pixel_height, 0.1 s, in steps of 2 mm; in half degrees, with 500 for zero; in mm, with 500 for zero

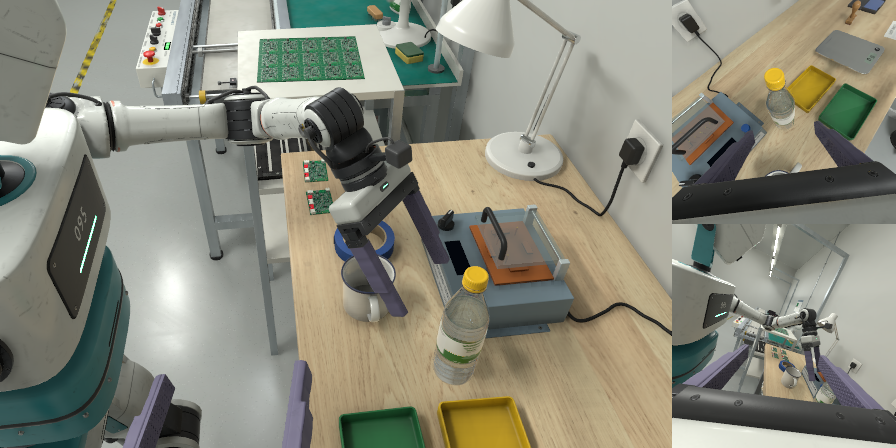R -97 462 279, 6 7 100, 97 -24 -5, 128. L 118 594 525, 47 82 -34, -59 0 -81, 110. Camera 1648, 0 68 73, 100 0 0

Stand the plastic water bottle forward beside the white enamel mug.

R229384593500500500500 L424283528499500498500
